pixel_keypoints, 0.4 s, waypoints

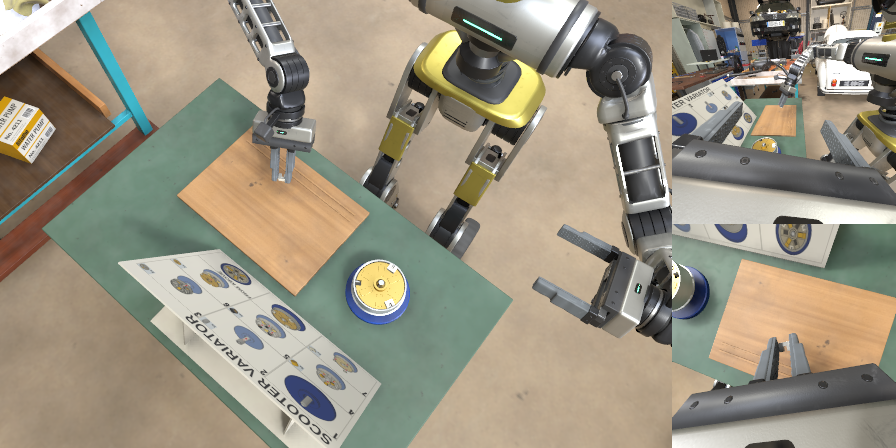R -107 -98 1024, -11 79 61, -98 -17 4, 16. L 317 50 744, -83 -50 26, 54 -60 59, 110. Base. Camera 1002, 3 -39 -92

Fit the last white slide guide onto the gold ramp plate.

R455379471472458476458462471 L798616500
